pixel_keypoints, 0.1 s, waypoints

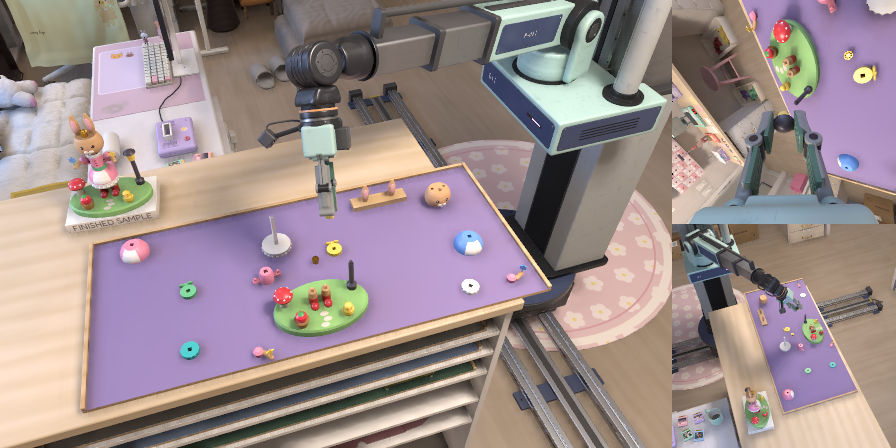R -13 -32 925, 10 97 22, 14 -23 96, 24. Base. Camera 1669, -4 -70 -71

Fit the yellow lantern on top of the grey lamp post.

R500415449502512514505501486 B500500500
